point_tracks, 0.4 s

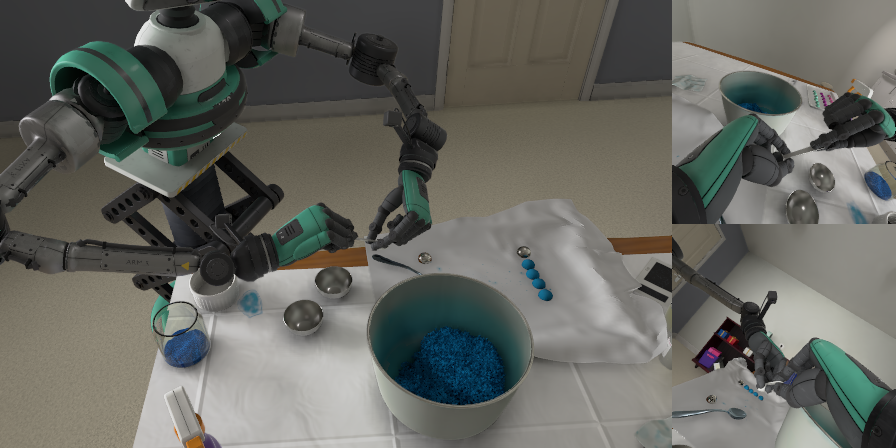R 23 22 851, 76 24 60, 53 -76 -37, 0, tips 15 39 124, 17 50 125, 6 44 63, -10 41 57, -21 41 52. L 67 30 887, -68 72 15, -45 -57 68, 0, tips 15 -38 123, 17 -55 125, 7 -45 63, -10 -43 55, -23 -42 51. Camera 763, -5 -75 -66
0: (289.5, 218.3, 0.779)
1: (345.8, 240.7, 0.855)
2: (352.4, 231.5, 0.848)
3: (0.015, 0.039, 0.124)
4: (0.017, 0.050, 0.125)
5: (0.006, 0.044, 0.063)
6: (-0.010, 0.041, 0.057)
7: (-0.021, 0.041, 0.052)
10: (423.8, 189.2, 0.869)
11: (371.3, 236.9, 0.894)
12: (377.2, 243.9, 0.880)
13: (0.015, -0.038, 0.123)
14: (0.017, -0.055, 0.125)
15: (0.007, -0.045, 0.063)
16: (-0.010, -0.043, 0.055)
17: (-0.023, -0.042, 0.051)

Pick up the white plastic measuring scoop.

0: (289.5, 218.3, 0.779)
1: (345.7, 240.8, 0.855)
2: (352.4, 231.6, 0.848)
3: (0.018, 0.056, 0.118)
4: (0.020, 0.034, 0.118)
5: (0.006, 0.045, 0.062)
6: (-0.011, 0.042, 0.056)
7: (-0.021, 0.042, 0.051)
10: (423.9, 189.1, 0.869)
11: (368.2, 233.0, 0.901)
12: (380.7, 247.7, 0.872)
13: (0.015, -0.021, 0.124)
14: (0.015, -0.073, 0.126)
15: (0.007, -0.044, 0.071)
16: (-0.010, -0.041, 0.063)
17: (-0.022, -0.040, 0.055)
